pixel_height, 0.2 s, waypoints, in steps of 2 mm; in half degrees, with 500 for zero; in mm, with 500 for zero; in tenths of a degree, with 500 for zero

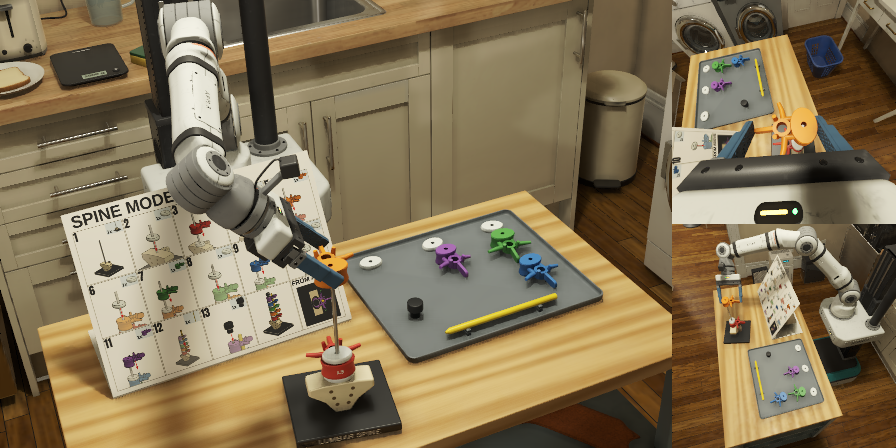R -60 783 1121, 68 72 16, 22 0 -97, 86. Base. Camera 1893, -3 54 84, 100 6 0

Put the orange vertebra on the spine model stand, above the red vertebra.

R326275541500500500490
